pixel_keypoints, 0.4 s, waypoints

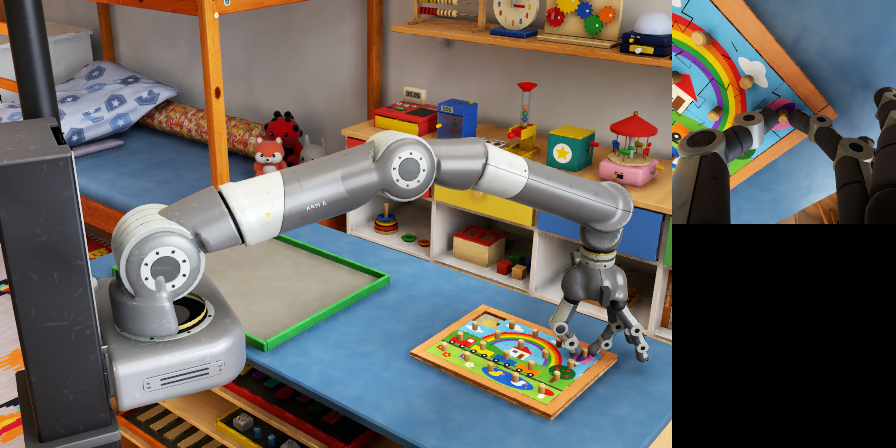R 466 226 1516, 1 91 41, 100 -3 3, 12, tips 0 -20 175, 30 99 175, 0 15 178, -30 96 176. Base. Camera 845, -2 -92 -39

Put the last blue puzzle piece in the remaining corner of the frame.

R757555483739645480761638488t500493500i500519487m500510500r500528483
